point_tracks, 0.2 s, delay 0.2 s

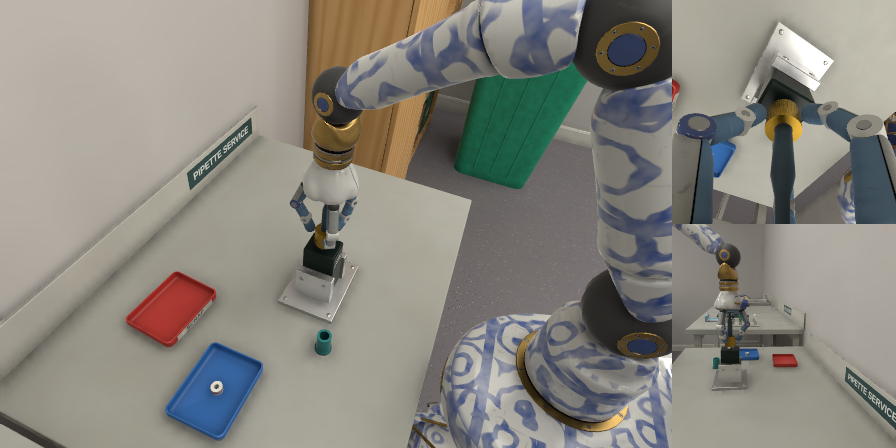R -18 10 741, -9 72 69, 93 31 -20, 37, tips 0 -27 146, 23 13 146, -23 13 146. Base. Camera 1433, 9 -72 -69
0: (330.3, 173.5, 0.659)
1: (309.4, 223.9, 0.747)
2: (339.9, 234.0, 0.735)
3: (0.000, -0.027, 0.146)
4: (0.023, 0.013, 0.146)
5: (-0.023, 0.013, 0.146)
base: (0.000, 0.000, 0.000)

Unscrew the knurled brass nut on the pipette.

0: (330.2, 174.0, 0.660)
1: (315.0, 221.5, 0.755)
2: (334.3, 237.9, 0.729)
3: (0.000, -0.026, 0.146)
4: (0.018, 0.010, 0.147)
5: (-0.022, 0.013, 0.146)
